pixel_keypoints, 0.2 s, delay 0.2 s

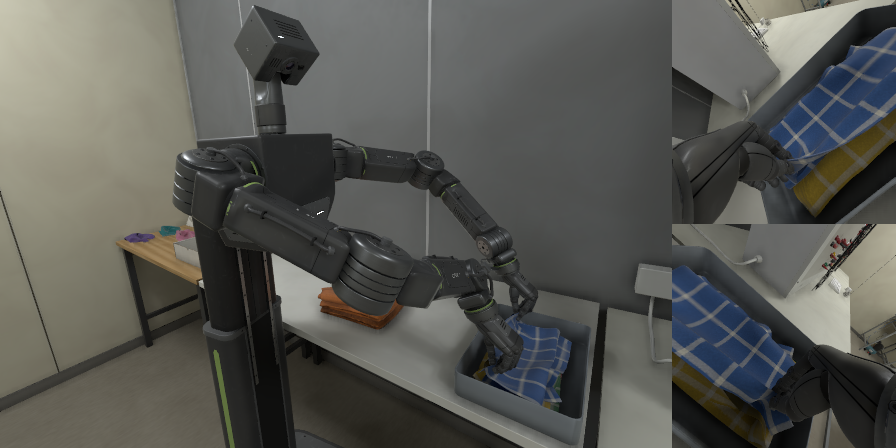R 344 294 678, -2 93 38, 79 24 -56, 0, tips 13 29 105, 18 40 105, 4 41 107, -10 38 102, -23 40 91. L 483 242 858, -5 94 34, -77 -25 59, 0, tips 14 -42 104, 20 -46 107, 3 -37 105, -11 -39 102, -23 -40 92. Base. Camera 547, -6 -97 -25

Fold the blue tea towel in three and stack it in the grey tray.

R659633528t503531485i498485492m500488493r500500500l500500500 L678576520664632519673637520t503472484i496521490m501508495r500500500l500500500 B500500500
